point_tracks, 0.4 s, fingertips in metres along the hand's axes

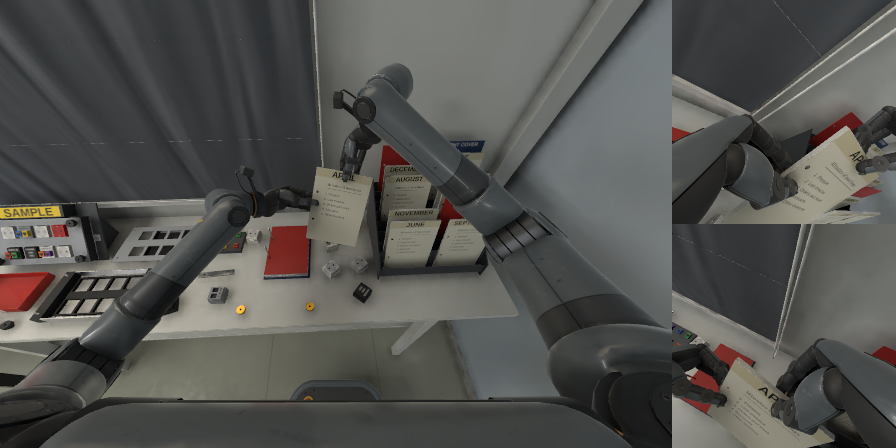R 24 -127 584, -26 88 40, -8 -43 90, 0, tips 17 37 123, 24 55 125, 6 53 124, -13 52 120. L -61 -63 615, 98 18 12, 4 41 -91, 3, tips 17 -36 124, 24 -55 125, 6 -55 126, -13 -56 121. Base. Head 0 50. Camera 722, 0 -64 -77
0: (358.2, 125.7, 0.536)
1: (344.7, 175.0, 0.575)
2: (343.8, 173.2, 0.593)
3 thumb: (0.017, 0.037, 0.123)
4 index: (0.024, 0.055, 0.125)
5 middle: (0.006, 0.053, 0.124)
6 ring: (-0.013, 0.052, 0.120)
10: (268.5, 191.4, 0.601)
11: (312.5, 201.3, 0.605)
12: (312.9, 198.7, 0.626)
13 thumb: (0.017, -0.036, 0.124)
14 index: (0.024, -0.055, 0.125)
15 middle: (0.006, -0.055, 0.126)
16 ring: (-0.013, -0.056, 0.121)
base: (0.000, 0.000, 0.000)
head: (-0.002, 0.880)

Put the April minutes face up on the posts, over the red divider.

0: (358.3, 125.6, 0.536)
1: (344.8, 175.2, 0.572)
2: (343.7, 172.9, 0.595)
3 thumb: (0.017, 0.034, 0.124)
4 index: (0.024, 0.058, 0.125)
5 middle: (0.006, 0.056, 0.124)
6 ring: (-0.013, 0.055, 0.120)
10: (268.6, 191.3, 0.601)
11: (312.6, 201.1, 0.606)
12: (313.0, 198.8, 0.624)
13 thumb: (0.022, -0.069, 0.107)
14 index: (0.023, -0.037, 0.116)
15 middle: (0.006, -0.044, 0.119)
16 ring: (-0.013, -0.048, 0.119)
